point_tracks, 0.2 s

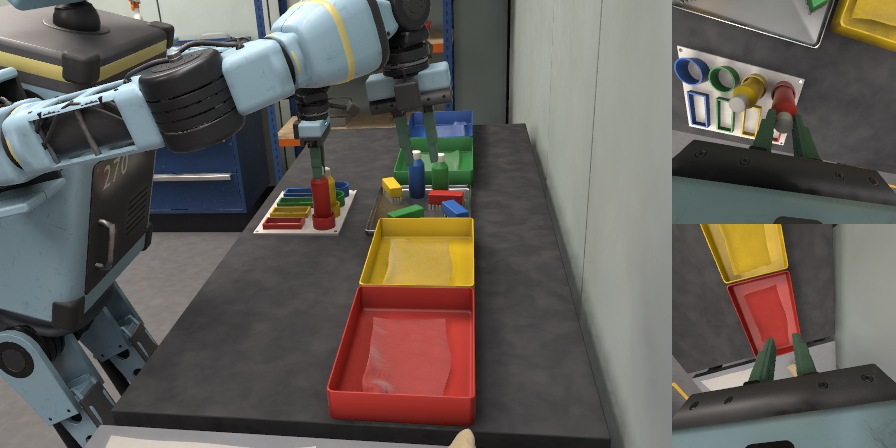R 122 -99 962, 21 91 36, 96 -13 -24, 24. L -38 -118 1485, 8 91 41, -16 42 -89, 23. Base. Camera 618, -8 -92 -39
0: (405.6, 70.6, 0.918)
1: (404.9, 156.0, 0.967)
2: (435.4, 151.4, 0.956)
10: (313.0, 116.7, 1.436)
11: (316.1, 173.0, 1.466)
12: (319.7, 166.2, 1.505)
base: (0.000, 0.000, 0.000)

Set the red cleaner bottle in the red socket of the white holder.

0: (405.6, 70.6, 0.918)
1: (404.8, 156.1, 0.967)
2: (435.3, 151.4, 0.956)
10: (313.2, 118.5, 1.438)
11: (316.5, 174.3, 1.470)
12: (319.7, 168.3, 1.504)
